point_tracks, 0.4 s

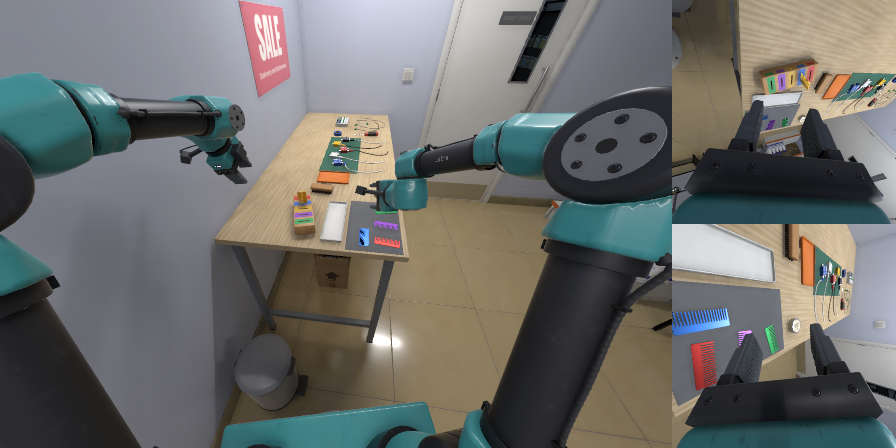R 138 -95 766, -30 -11 95, -3 -99 -12, 60. L -275 -152 654, 17 41 90, 6 -91 41, 48. Camera 626, 0 -74 -67
0: (394.6, 194.6, 0.652)
1: (375.4, 206.8, 0.771)
2: (375.1, 183.3, 0.761)
10: (213.8, 140.4, 0.547)
11: (243.5, 161.4, 0.668)
12: (238.1, 180.6, 0.640)

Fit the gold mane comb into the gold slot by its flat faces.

0: (378.1, 198.6, 0.672)
1: (356.0, 211.3, 0.780)
2: (349.4, 189.3, 0.760)
10: (222.3, 138.5, 0.581)
11: (246.4, 161.3, 0.703)
12: (250.0, 176.4, 0.669)
